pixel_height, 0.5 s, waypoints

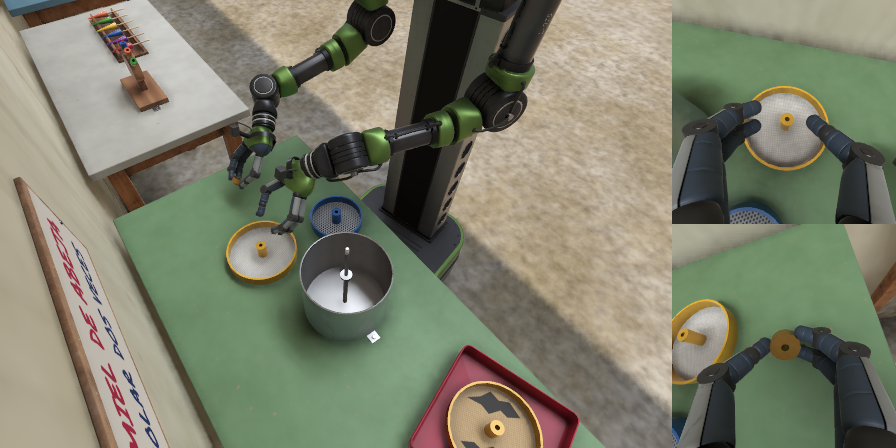R -253 771 713, -50 69 -53, -59 19 79, 24, tips 0 -21 146, 12 20 147, -12 20 146. L -147 719 541, -57 64 -52, -68 0 74, 49, tips 0 34 145, 12 -33 147, -12 -33 146. Base. Camera 840, 0 81 59, 100 0 0

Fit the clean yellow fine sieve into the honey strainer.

R239178069500500500485t500509497i500491497m500494498 L265232076500503501501t500500500i500499500m500500500 B500500500
